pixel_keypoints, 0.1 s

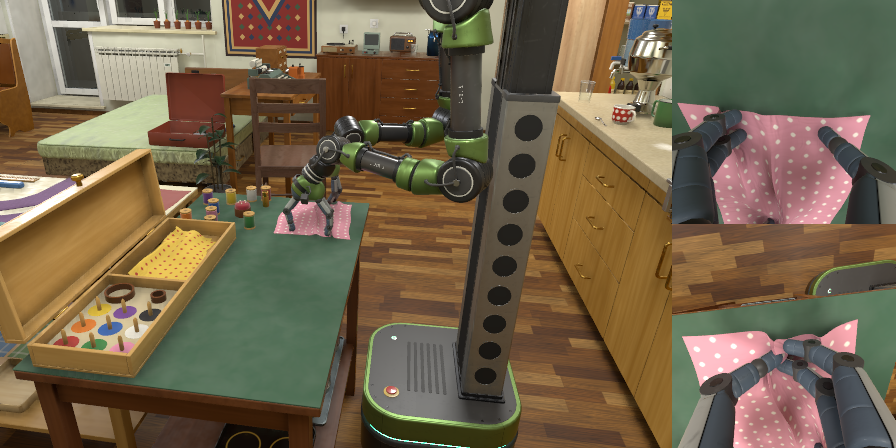R -34 -67 1570, -1 91 41, 99 8 -15, 0, tips 0 -10 141, 12 8 142, -12 -2 145. L -75 10 1395, -1 91 42, -99 -8 15, 81, tips 0 47 146, 12 -54 147, -12 -49 147. Base. Camera 1371, 1 -91 -42

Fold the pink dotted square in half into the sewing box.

R488411500t500521488i500493497m500479487 L471437496452495497492501496t500506500i500501500m500497500 B500500500
